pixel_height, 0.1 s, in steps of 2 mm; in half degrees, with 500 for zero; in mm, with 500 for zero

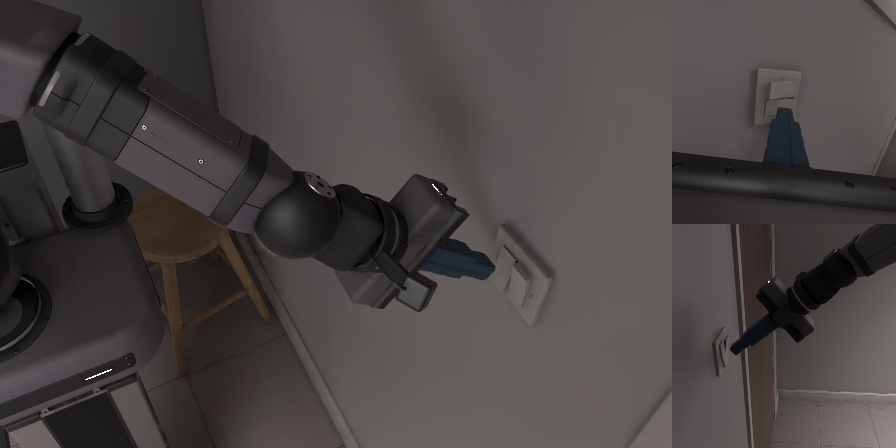R 158 571 457, 69 65 33, -58 76 -28, 0. Camera 1784, 0 74 67, 100 0 0

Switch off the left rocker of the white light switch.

R477266607500500500540
